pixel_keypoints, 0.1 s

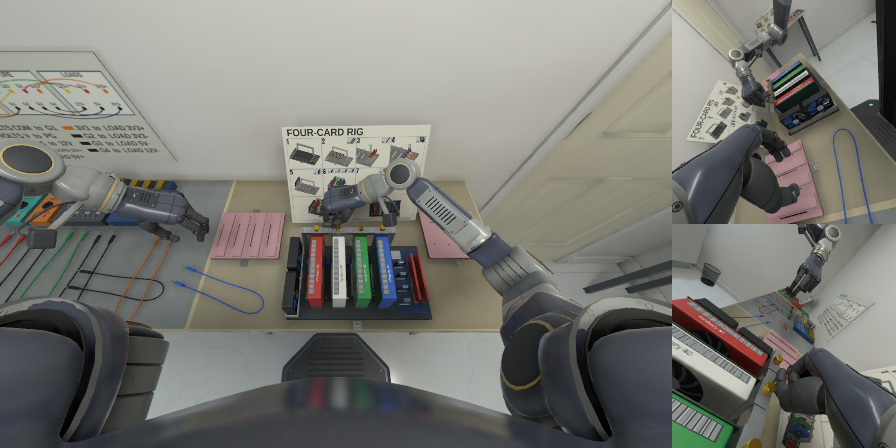R -15 -4 625, -26 52 82, -97 -14 -22, 0, tips 34 65 102, 20 42 63, 5 40 64, -10 37 59, -22 37 55. L -333 27 501, 0 54 84, -98 15 -10, 39, tips 15 -20 124, 23 -73 125, 7 -74 125, -10 -40 66, -21 -39 59. Base. Head 0 57. Camera 645, 0 -54 -84

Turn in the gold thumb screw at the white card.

R510461492501501493494500493t500500500i500500500m500500500r500500500l500500501 L314467499340519500364513499t500500500m500500500r500500500l501499500 B500500500 E499500
